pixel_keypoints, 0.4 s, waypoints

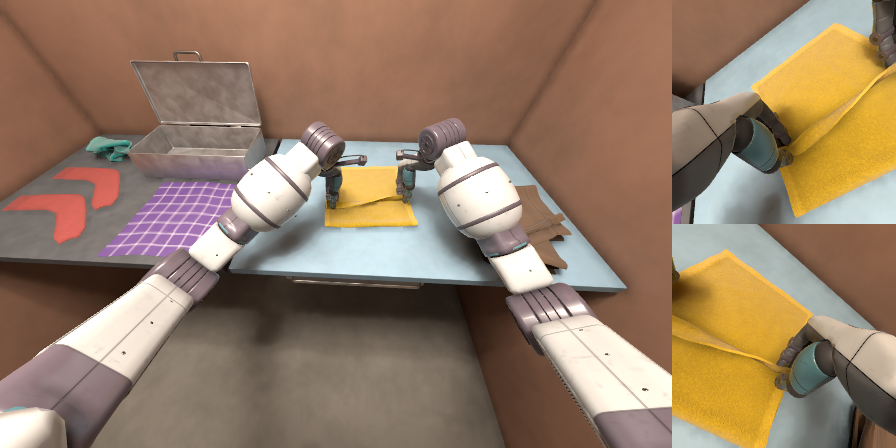R 236 -99 783, 1 81 59, -5 -59 80, 12, tips 21 42 153, 30 74 155, 6 74 155. L -9 -78 768, 0 81 59, 0 59 -81, 13, tips 21 -42 154, 30 -74 155, 6 -75 155. Base. Head 3 49. Camera 1406, 0 -66 -75

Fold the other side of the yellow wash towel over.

R573405502568459498564450509t500499500i500503500m500501499 L496413502496468499496458509t500504500i500496500m500498500 B500500500
